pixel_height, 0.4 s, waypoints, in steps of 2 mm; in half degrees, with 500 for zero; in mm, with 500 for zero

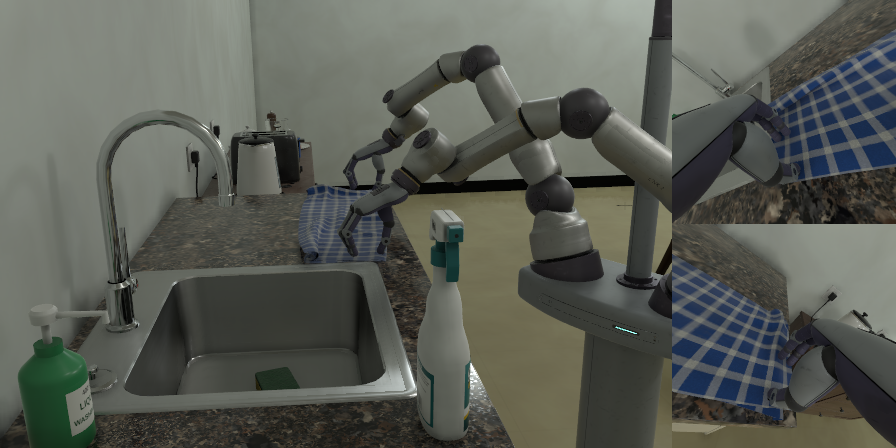R 70 456 1935, -11 99 2, -97 -11 23, 48, tips 16 19 136, 25 84 138, 6 84 138, -15 84 134. L 53 457 1371, -10 99 -2, 98 10 19, 47, tips 16 -20 137, 25 -84 138, 6 -84 138, -15 -85 134. Camera 1387, -1 28 96, 100 3 0

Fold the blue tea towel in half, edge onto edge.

R364186465500500500502t499499500i500500500m500500500r500500500 L366247465500500500502t500503500i500500500r500500500
